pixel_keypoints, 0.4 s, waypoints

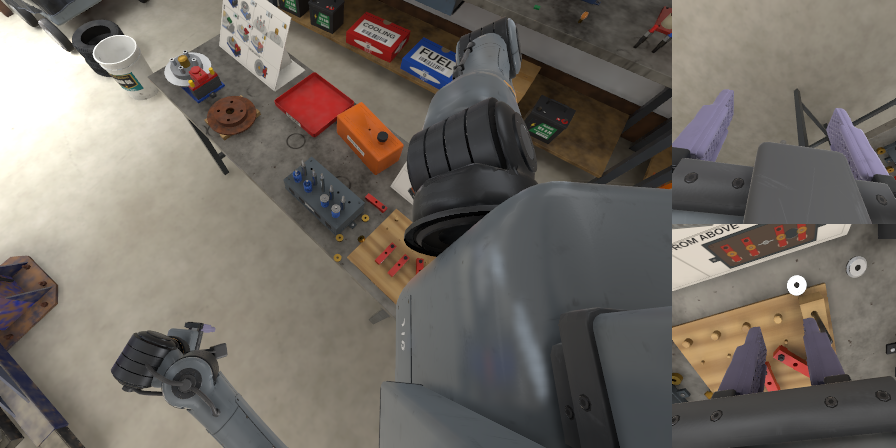R 395 36 919, 0 38 92, 63 71 -30, 38. L -301 291 657, 0 38 93, 9 -92 37, 94. Base. Head -85 68. Camera 1020, 0 -38 -93

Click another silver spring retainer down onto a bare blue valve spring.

R659549582634554572647574574 L338695500372652500359734500
